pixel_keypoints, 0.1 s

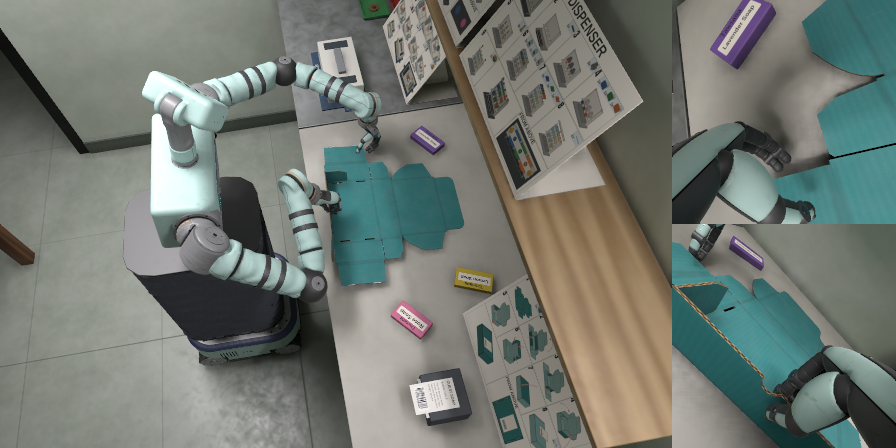R -17 -46 1683, 4 49 87, 99 -11 2, 0, tips 12 31 104, 18 40 105, 2 41 104. L 96 -251 1844, -43 71 56, -69 16 -71, 44, tips 12 -11 104, 17 -68 105, 3 -67 105. Base. Camera 1526, -4 -49 -87

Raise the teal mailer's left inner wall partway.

R492443496491475496497474496t506535480i497477486m503490494 L543350504519393502533391506t500500500i500500500m500500499
